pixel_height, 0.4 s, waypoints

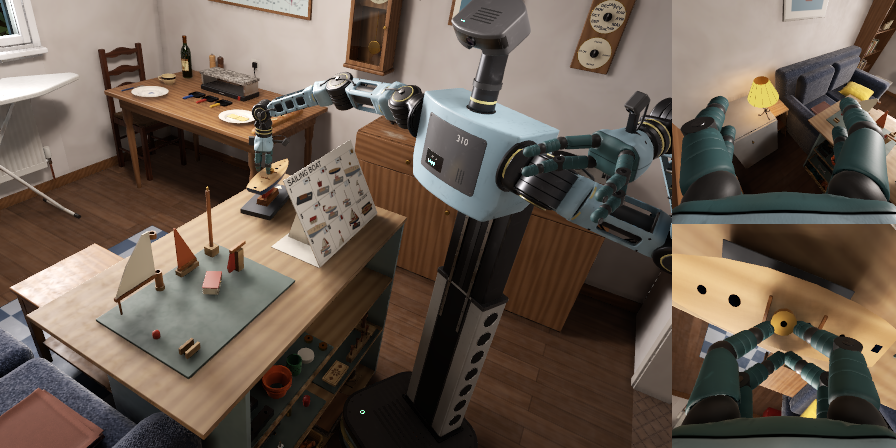R -202 782 1571, 0 100 0, 2 0 -100, 16, tips 19 -16 130, 19 16 130, -19 6 127, -19 -5 127. L 348 278 592, -87 33 -38, -41 -2 91, 112, tips 19 66 131, 19 -66 131, -19 -66 131, -19 66 131. Base. Camera 924, 5 54 84, 100 -8 0

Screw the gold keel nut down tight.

R266166143500623500485t500513495i500479491m500490495r500510495 L563180646500500500500
